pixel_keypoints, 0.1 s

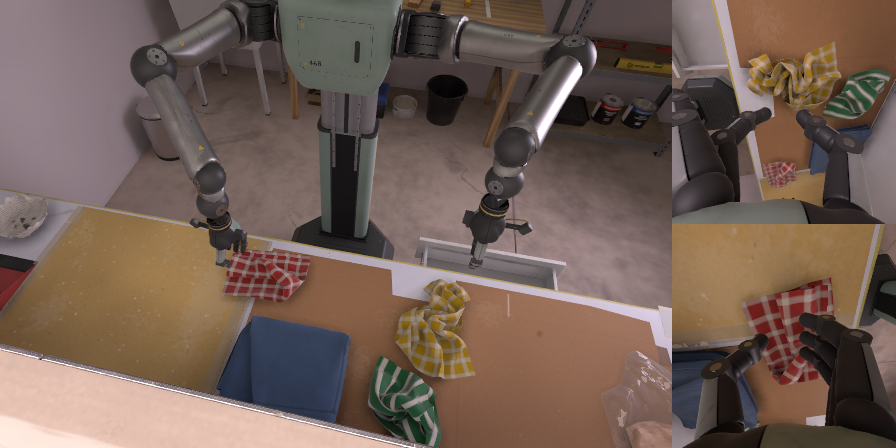R -299 89 1202, 0 61 80, 26 -77 59, 36, tips 0 -28 145, 23 26 146, 0 26 147, -23 26 147. L 341 80 1033, -4 73 68, -29 64 -71, 28, tips 0 24 145, 23 -101 130, 0 -22 147, -23 -102 129. Base. Camera 1979, 1 -61 -79

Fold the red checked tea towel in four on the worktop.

R386509502391559500398531504t500500500i500500500m500500500r500500500 L650494501t500501500i500499499m500500501r500500501 B500500500
